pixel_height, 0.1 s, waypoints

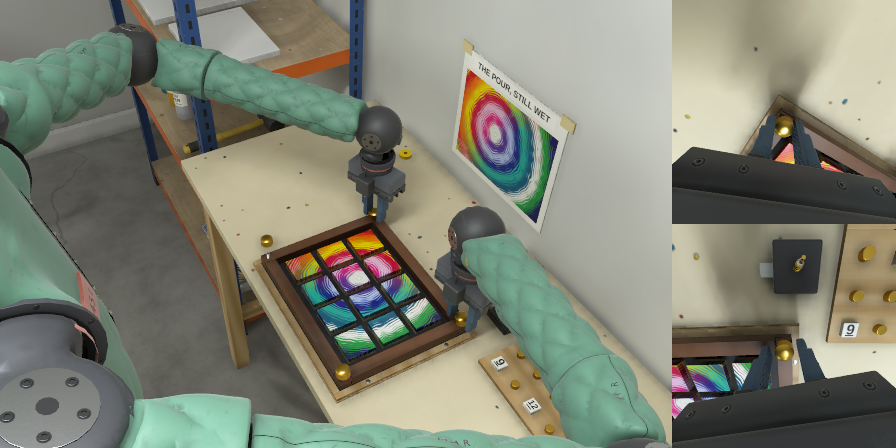R 216 982 769, 1 100 0, 63 0 -78, 35. L 72 981 1041, 0 100 0, 74 0 -67, 24. Base. Camera 1029, -1 70 72, 100 1 0

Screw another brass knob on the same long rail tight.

R461316047500398500500 L374211048500602500476 B500500500
